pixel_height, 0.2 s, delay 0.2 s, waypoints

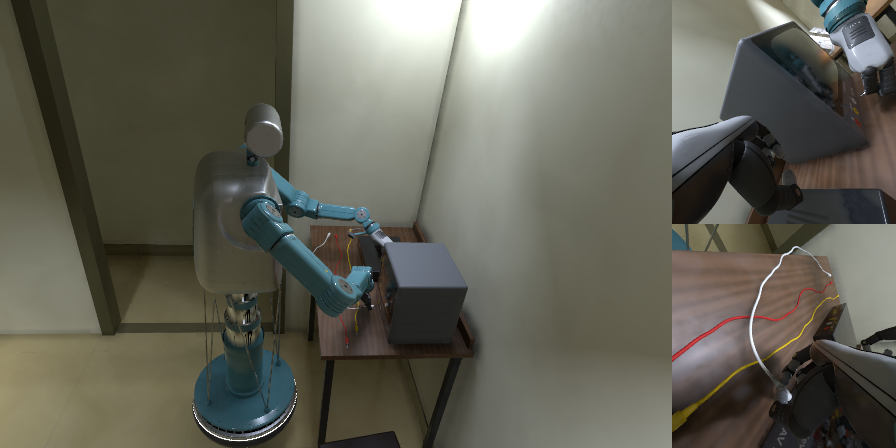R 224 1121 1254, 41 89 -17, -9 23 97, 0, tips 18 35 106, 21 56 108, 6 45 62. L 308 1036 1452, 36 92 -17, -61 36 70, 12, tips 18 -28 107, 18 -66 107, 6 -43 75. Base. Camera 1149, 4 51 86, 100 -8 0

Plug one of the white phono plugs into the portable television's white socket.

R369308024500500503499t500507496i499493495m500499501 L388261113500500500501t500501499i500501500m499500500 B500500500
